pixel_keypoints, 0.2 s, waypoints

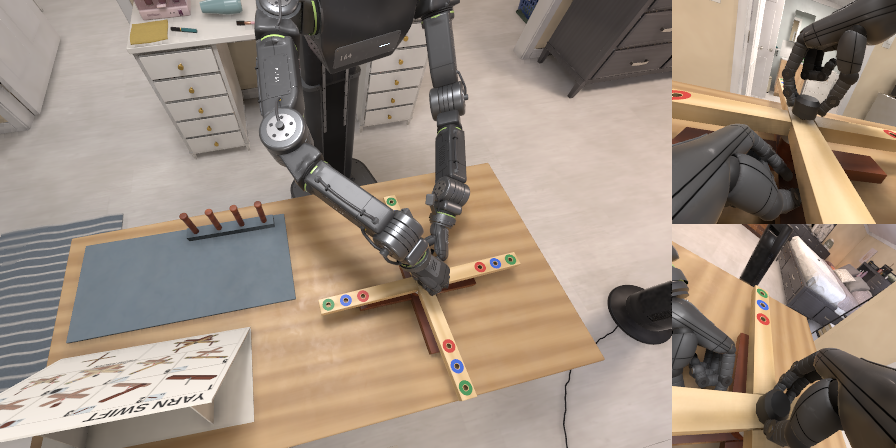R 200 124 698, -3 48 88, 94 30 -13, 23, tips 12 22 104, 20 58 105, 5 56 105, -9 34 54, -18 33 49. L 201 100 789, -73 61 31, -46 -78 42, 4, tips 14 -27 105, 13 -51 105, 5 -37 62, -8 -34 55, -18 -33 50. Base. Camera 767, 1 -48 -88

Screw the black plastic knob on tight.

R604548502584572505592585499t504526490i498485495m499489495r500500498l501500498 L617517502574550504581565500t496503501i499496501m500500500r500500501l500500500 B500500500
